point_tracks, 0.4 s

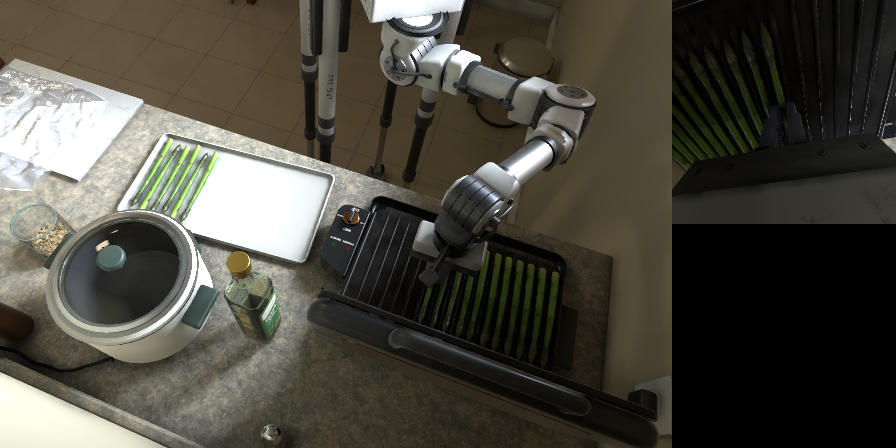R 179 92 822, -5 54 84, -94 -32 15, 9. Base. Camera 1756, 3 -49 -87
0: (451.0, 240.3, 0.721)
1: (441.4, 276.2, 0.820)
2: (425.8, 270.8, 0.824)
base: (0.000, 0.000, 0.000)

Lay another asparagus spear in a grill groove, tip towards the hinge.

0: (450.0, 242.6, 0.728)
1: (441.7, 278.2, 0.827)
2: (424.1, 272.3, 0.832)
